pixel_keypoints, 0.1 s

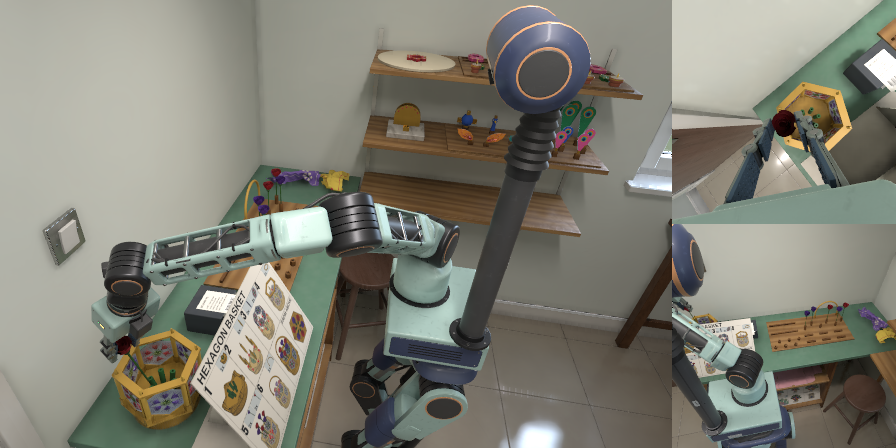R -429 244 878, -38 62 69, 56 -44 70, 38. Base. Camera 970, 6 -83 -55

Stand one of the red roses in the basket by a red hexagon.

R293646514278699515301675510
